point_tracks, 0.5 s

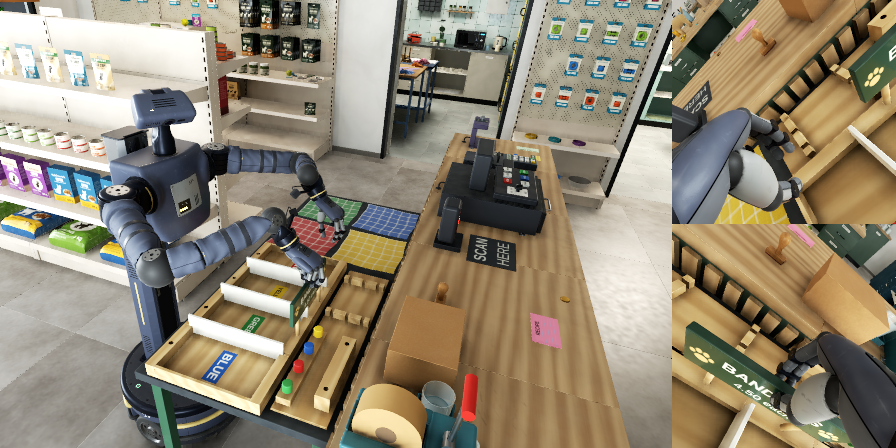R -76 168 1251, -5 84 53, 95 20 -22, 6, tips 14 36 124, 23 57 125, 6 56 124, -10 42 56, -22 42 51. L -23 42 1472, -6 87 49, -87 -29 41, 30, tips 15 -24 125, 24 -69 126, 6 -69 126, -10 -40 66, -21 -39 60. Base. Camera 929, 5 -87 -49
0: (310.0, 247.2, 1.187)
1: (304.9, 279.7, 1.254)
2: (313.1, 281.8, 1.249)
3: (0.014, 0.036, 0.124)
4: (0.023, 0.057, 0.125)
5: (0.006, 0.056, 0.124)
6: (-0.010, 0.042, 0.056)
7: (-0.022, 0.042, 0.051)
10: (330.3, 203.9, 1.413)
11: (322.3, 233.0, 1.482)
12: (334.7, 237.3, 1.462)
13: (0.015, -0.024, 0.125)
14: (0.024, -0.069, 0.126)
15: (0.006, -0.069, 0.126)
16: (-0.010, -0.040, 0.066)
17: (-0.021, -0.039, 0.060)
base: (0.000, 0.000, 0.000)

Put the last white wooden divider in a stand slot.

0: (310.1, 247.6, 1.188)
1: (304.2, 279.9, 1.255)
2: (313.9, 282.3, 1.249)
3: (0.015, 0.033, 0.125)
4: (0.022, 0.061, 0.125)
5: (0.007, 0.059, 0.124)
6: (-0.010, 0.043, 0.056)
7: (-0.021, 0.042, 0.051)
10: (330.5, 203.8, 1.413)
11: (322.5, 232.9, 1.482)
12: (334.9, 237.2, 1.462)
13: (0.015, -0.025, 0.125)
14: (0.024, -0.068, 0.126)
17: (-0.021, -0.040, 0.059)
